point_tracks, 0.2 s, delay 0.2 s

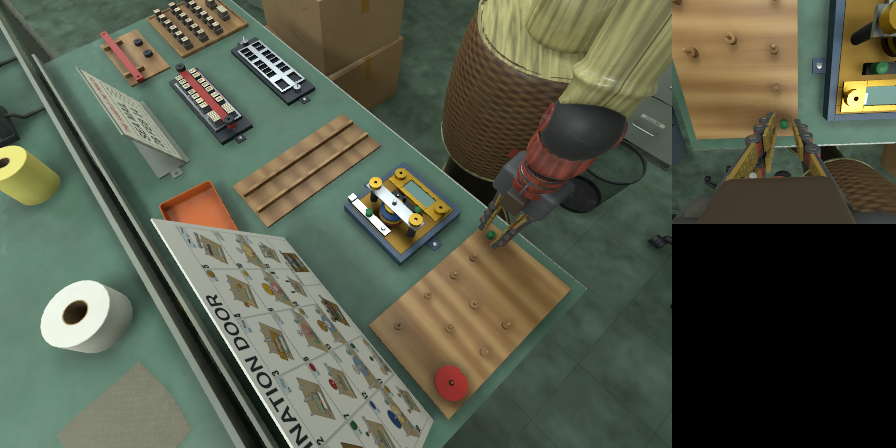R 304 11 650, 5 46 89, -64 -67 38, 27. Base. Camera 635, -4 -47 -88
0: (521.6, 195.3, 0.543)
1: (504.0, 236.9, 0.641)
2: (484.2, 220.4, 0.659)
base: (0.000, 0.000, 0.000)

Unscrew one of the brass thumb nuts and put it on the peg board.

0: (523.5, 172.3, 0.492)
1: (505.7, 223.5, 0.588)
2: (480.8, 202.1, 0.609)
